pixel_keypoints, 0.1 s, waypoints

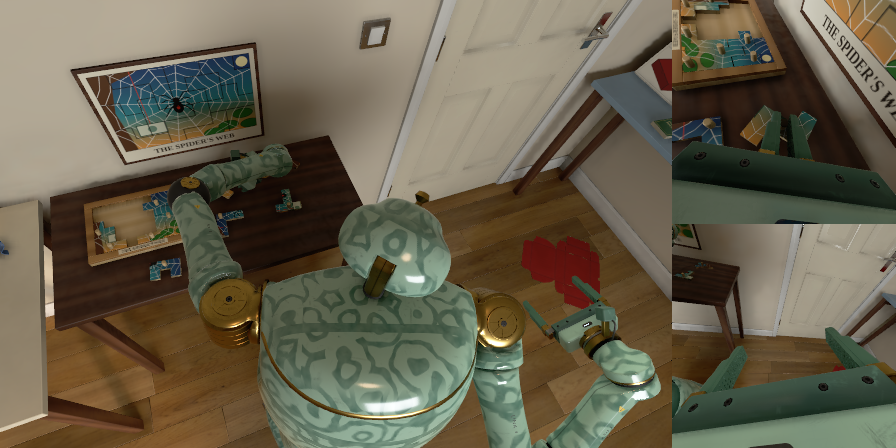R 488 159 877, -22 -55 81, 87 -48 -8, 110. L -337 -136 1190, -83 20 52, 13 -84 52, 11. Base. Camera 1035, 9 -51 -85

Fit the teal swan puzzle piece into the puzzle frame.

R754665499688623499740584499 L412414481384428479382435483 B500500500
